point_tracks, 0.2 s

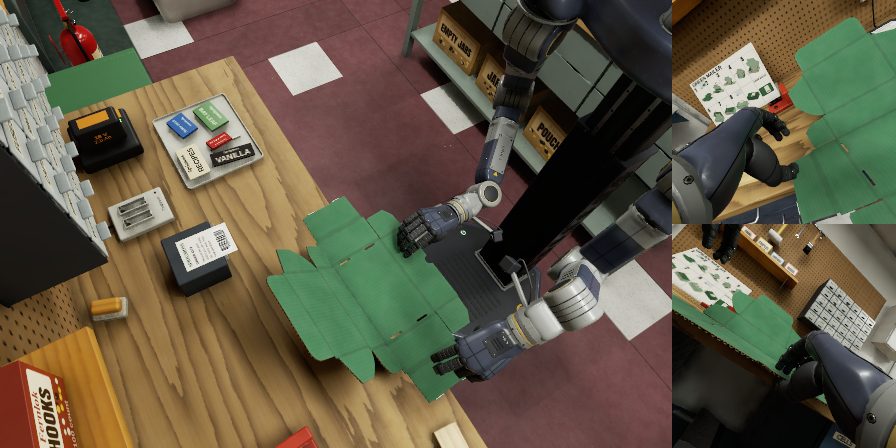R 172 65 1118, -70 65 28, -46 -11 -88, 12, tips 15 31 124, 21 58 126, 4 58 125, -12 56 122, -28 58 109. L 213 241 881, -31 42 85, 81 -35 47, 45, tips 15 -17 124, 24 -77 125, 6 -77 125, -10 -40 67, -22 -39 59. Base. Camera 1899, 5 -47 -88
0: (447.3, 217.2, 1.084)
1: (410.2, 250.8, 1.132)
2: (405.9, 250.0, 1.104)
3: (0.015, 0.031, 0.124)
4: (0.021, 0.058, 0.126)
5: (0.004, 0.058, 0.125)
6: (-0.012, 0.056, 0.122)
7: (-0.028, 0.058, 0.109)
10: (487.2, 339.3, 0.779)
11: (461.4, 344.5, 0.896)
12: (437.1, 361.3, 0.866)
13: (0.015, -0.017, 0.124)
14: (0.024, -0.077, 0.125)
15: (0.006, -0.077, 0.125)
16: (-0.010, -0.040, 0.067)
17: (-0.022, -0.039, 0.059)
base: (0.000, 0.000, 0.000)

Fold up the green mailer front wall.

0: (447.1, 216.9, 1.080)
1: (410.2, 250.6, 1.130)
2: (405.7, 250.0, 1.102)
3: (0.015, 0.030, 0.124)
4: (0.021, 0.057, 0.126)
5: (0.004, 0.054, 0.125)
6: (-0.012, 0.051, 0.122)
7: (-0.028, 0.053, 0.109)
10: (487.1, 339.5, 0.779)
11: (461.4, 344.6, 0.896)
12: (436.9, 361.5, 0.866)
15: (0.006, -0.077, 0.126)
17: (-0.021, -0.039, 0.058)
